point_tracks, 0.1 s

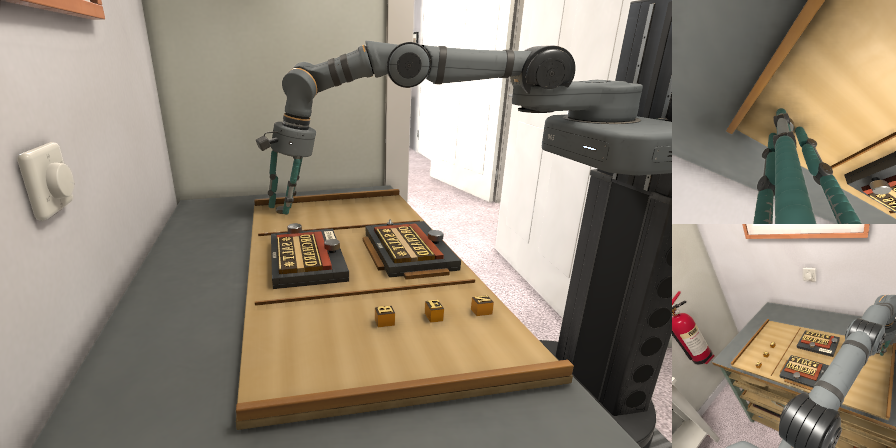R -135 -49 1079, -20 91 37, 98 20 4, 37. Base. Camera 1182, -3 -93 -37
0: (289.2, 157.6, 1.035)
1: (270.4, 201.3, 1.078)
2: (292.6, 205.8, 1.081)
base: (0.000, 0.000, 0.000)

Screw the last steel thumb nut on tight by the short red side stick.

0: (289.4, 158.4, 1.036)
1: (270.6, 201.9, 1.079)
2: (292.8, 206.5, 1.082)
